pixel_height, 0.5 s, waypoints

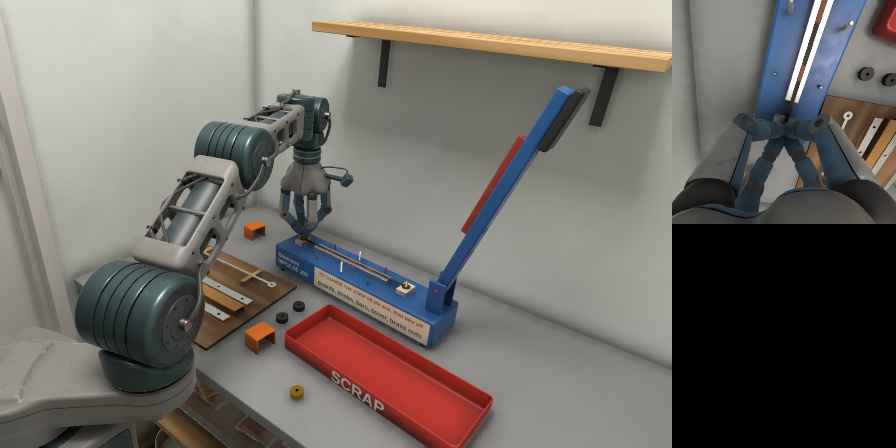R -44 478 951, 0 100 0, -94 0 -35, 4, tips 0 -12 155, 12 0 155, 0 11 155, -12 0 155. Base. Camera 587, 3 44 90, 100 -6 0

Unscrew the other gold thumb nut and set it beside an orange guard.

R303227106500500500522t500489503i514500503m500511503r489500503
